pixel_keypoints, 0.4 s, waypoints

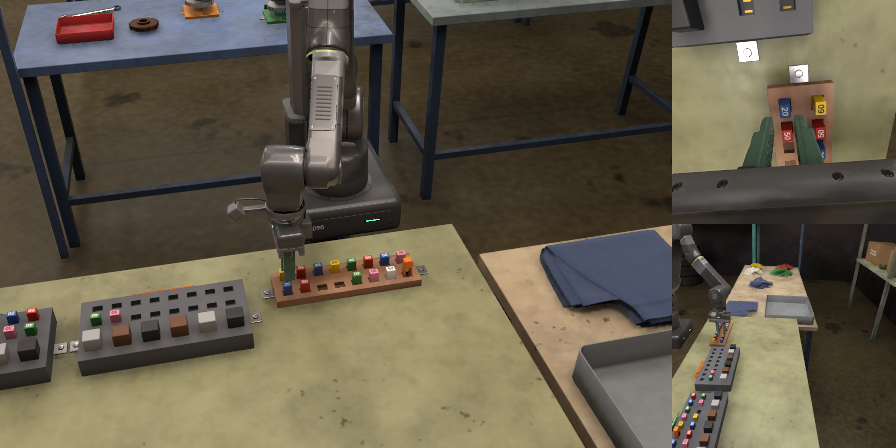R -90 85 1382, 0 80 60, -22 -58 78, 21. Base. Camera 971, 0 -80 -60

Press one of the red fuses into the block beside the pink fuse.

R466495512470580512466560512 B500500500
